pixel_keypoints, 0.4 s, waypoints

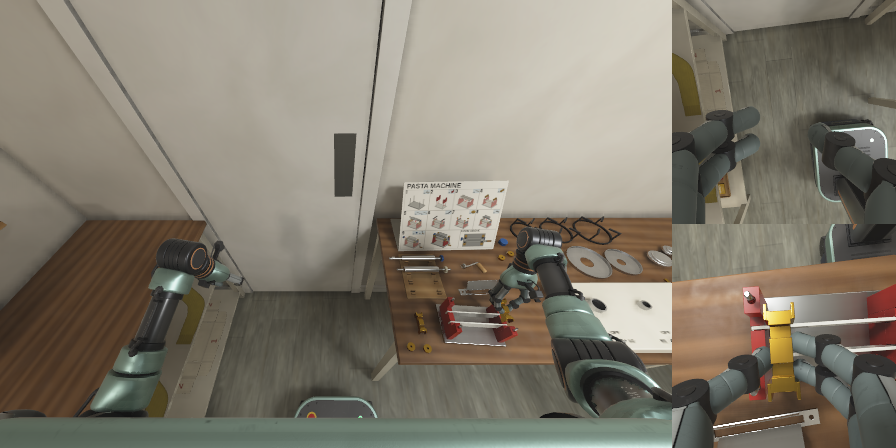R 518 255 706, -5 89 45, -100 -7 3, 10, tips 0 -15 145, 12 12 146, -12 12 146. L -330 176 703, 0 45 89, 99 15 -7, 36, tips 0 27 146, 12 -26 147, -12 -26 147. Base. Head 0 49. Camera 843, 0 -65 -76

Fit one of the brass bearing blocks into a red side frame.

R678578516668626506661625506t500519491i500484493m500485493 L373568500402587500382581501t500500500i500499500m500499500 B500500500 E500500
